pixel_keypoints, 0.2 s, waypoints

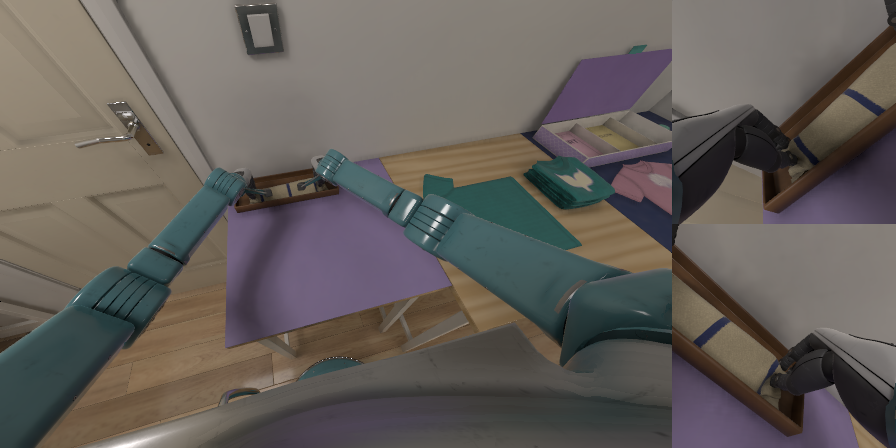R -54 -143 760, -4 42 91, -24 -88 40, 0, tips 17 41 125, 22 55 126, 3 48 124. L -271 -98 728, -5 42 91, 24 89 -39, 0, tips 15 -39 125, 22 -51 126, 5 -51 125. Base. Camera 569, 0 -58 -82

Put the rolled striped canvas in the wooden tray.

R483400501485442498482432503t502531485i498479490m502492496 L404420503417458501416451501t505467485i497521490m500510495 B500500500
